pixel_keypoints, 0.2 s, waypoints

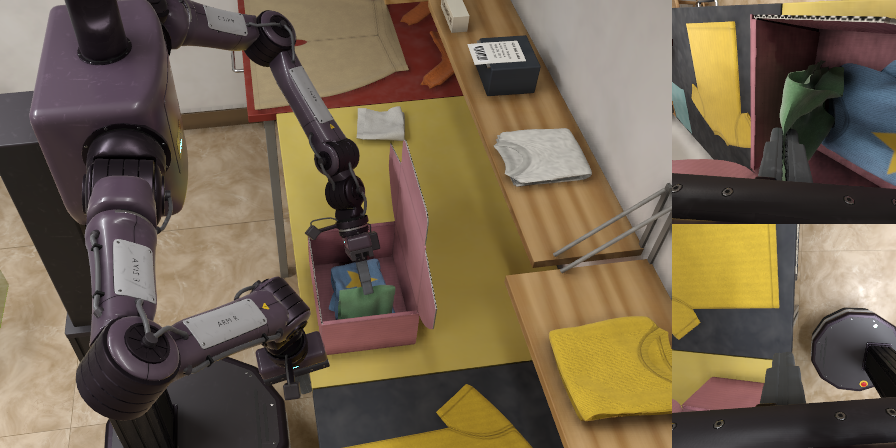R -55 283 1296, 18 63 75, -95 30 -3, 0. L 66 135 1562, 23 97 13, -10 -11 99, 3. Base. Camera 1397, -1 -66 -75

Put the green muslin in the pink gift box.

R453688500 L516508507528588505530590509 B500500500
